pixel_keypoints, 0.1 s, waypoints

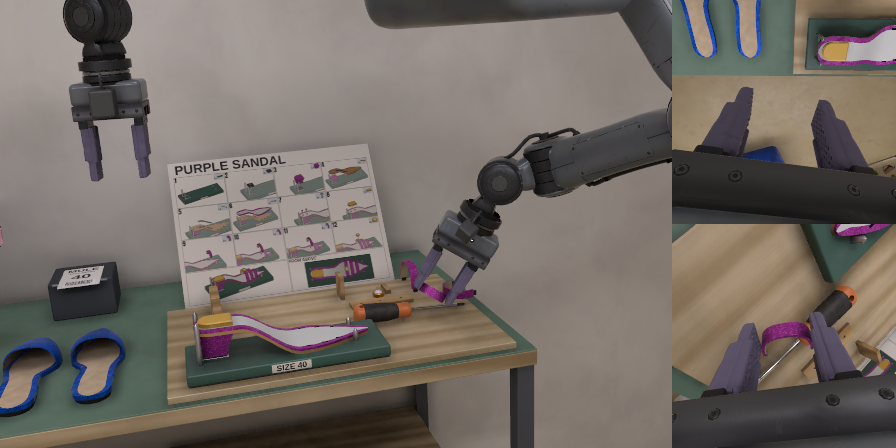R 164 106 1211, -45 84 32, -87 -48 3, 47. L -303 -76 1037, 7 96 26, 100 -7 2, 56. Base. Camera 504, -7 -96 -25

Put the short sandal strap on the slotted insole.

R618514500580615472554576494 L273289500312415500258421500 B500500500
